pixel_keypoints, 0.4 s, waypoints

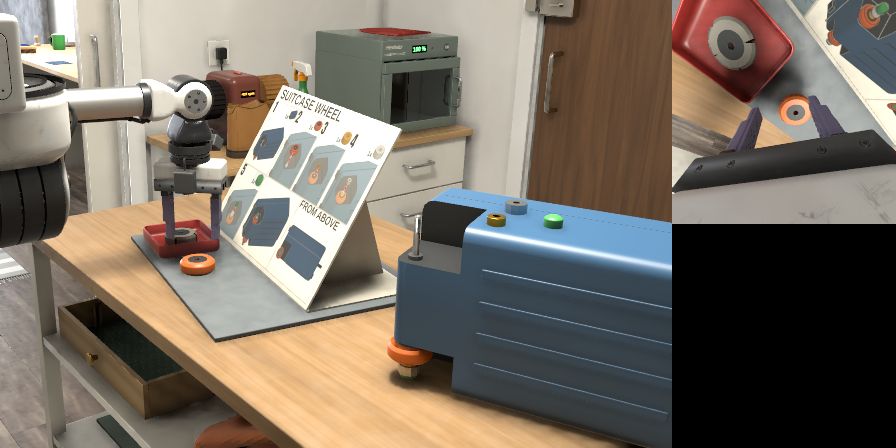R -239 11 1354, -2 94 33, 100 5 -8, 65. Camera 519, 2 -95 -32

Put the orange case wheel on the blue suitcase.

R359415483336518483386522483
